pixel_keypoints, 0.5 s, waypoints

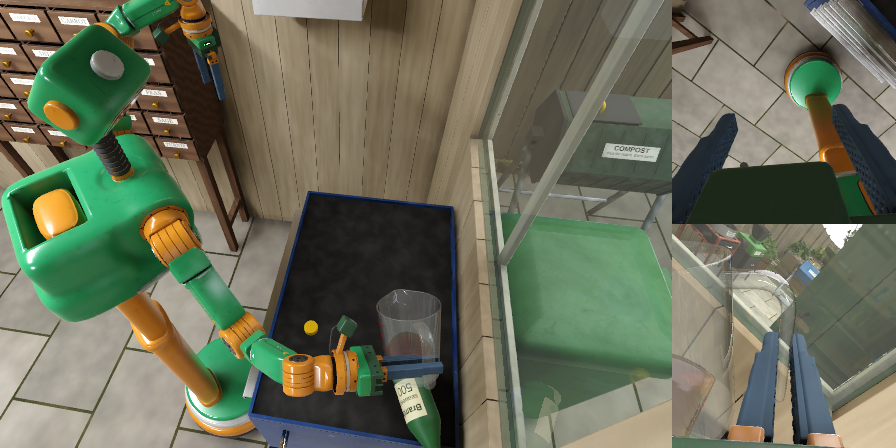R 165 239 693, 99 -2 16, 16 29 -94, 9. L -306 -345 1019, 1 61 79, 59 63 -50, 80. Camera 976, -1 -61 -79

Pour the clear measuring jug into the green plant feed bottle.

R525655603575619622582628641 L365224500387307499369280500
